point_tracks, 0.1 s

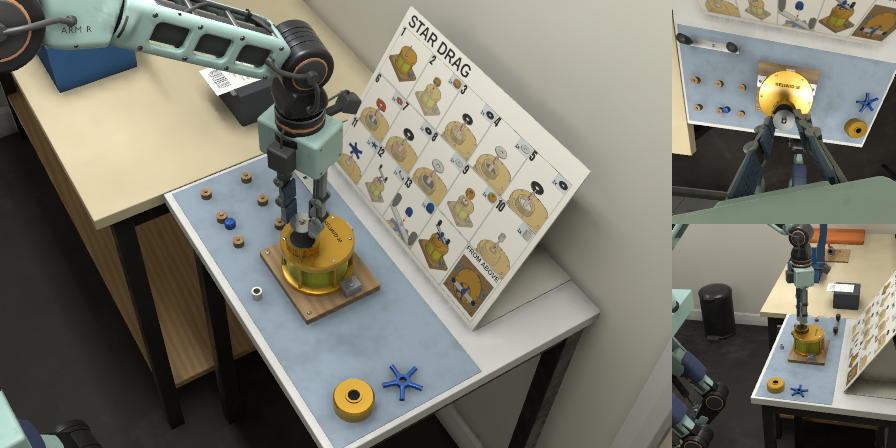R -47 -13 1222, -1 65 76, 82 44 -36, 35. Base. Camera 1857, 1 -65 -76
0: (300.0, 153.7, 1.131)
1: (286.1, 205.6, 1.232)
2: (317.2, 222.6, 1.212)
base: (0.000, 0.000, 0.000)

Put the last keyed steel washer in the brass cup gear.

0: (300.0, 158.7, 1.138)
1: (287.2, 210.2, 1.238)
2: (316.3, 226.2, 1.220)
